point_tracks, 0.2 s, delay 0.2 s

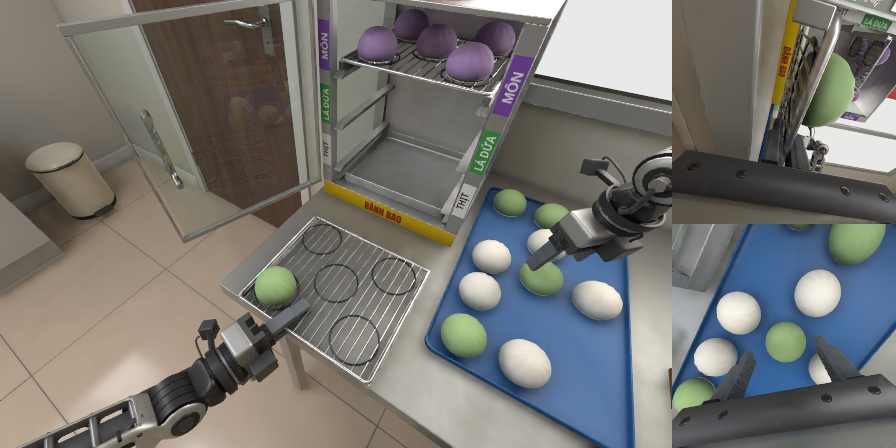R 376 57 512, -4 55 84, 97 -16 15, 79. L -56 141 499, 75 -49 44, 0 -67 -74, 5. Base. Head 3 47. Camera 491, 0 -68 -73
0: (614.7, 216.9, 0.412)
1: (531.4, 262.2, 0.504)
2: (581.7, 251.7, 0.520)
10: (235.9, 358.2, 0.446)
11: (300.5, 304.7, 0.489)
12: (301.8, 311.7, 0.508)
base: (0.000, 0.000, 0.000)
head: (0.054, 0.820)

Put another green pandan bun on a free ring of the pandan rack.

0: (611.1, 219.7, 0.416)
1: (529.3, 264.0, 0.509)
2: (579.3, 253.5, 0.524)
10: (235.9, 358.2, 0.446)
11: (300.6, 305.1, 0.490)
12: (301.7, 310.7, 0.505)
head: (0.052, 0.820)
